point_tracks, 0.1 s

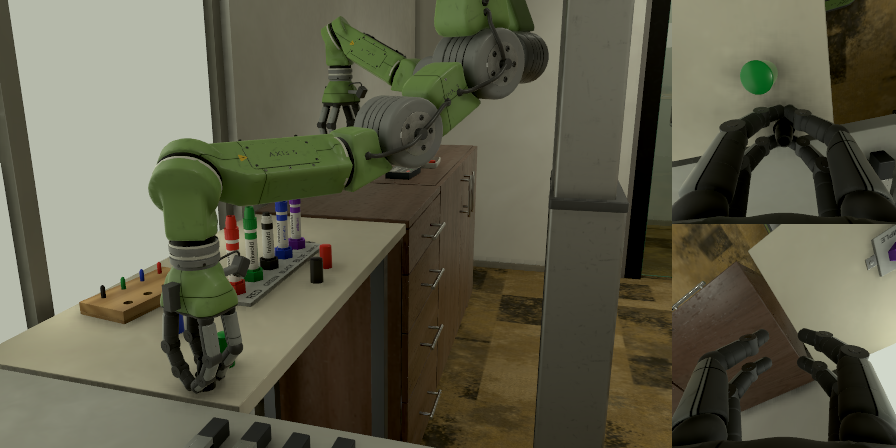R 15 -210 1558, 2 97 26, -76 19 -63, 31, tips 19 -24 147, 18 24 146, -18 23 147, -18 -23 146. L -166 191 784, 2 97 25, 83 13 -55, 0, tips 19 6 146, 18 -6 147, -18 -7 147, -18 5 147. Base. Camera 398, -2 -97 -25
0: (339.8, 91.3, 1.527)
1: (348.4, 138.8, 1.574)
2: (333.1, 140.9, 1.542)
3: (0.019, -0.024, 0.147)
4: (0.018, 0.024, 0.146)
5: (-0.018, 0.023, 0.147)
6: (-0.018, -0.023, 0.146)
10: (196.5, 284.5, 0.753)
11: (209.6, 375.5, 0.778)
12: (198.4, 371.4, 0.789)
13: (0.019, 0.006, 0.146)
14: (0.018, -0.006, 0.147)
15: (-0.018, -0.007, 0.147)
16: (-0.018, 0.005, 0.147)
base: (0.000, 0.000, 0.000)

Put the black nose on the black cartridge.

3: (0.019, -0.023, 0.146)
4: (0.018, 0.024, 0.147)
6: (-0.018, -0.023, 0.147)
10: (196.0, 280.9, 0.753)
11: (209.1, 372.1, 0.778)
12: (197.9, 368.1, 0.789)
13: (0.019, 0.000, 0.143)
14: (0.018, 0.004, 0.142)
15: (-0.018, 0.004, 0.142)
16: (-0.018, -0.006, 0.142)
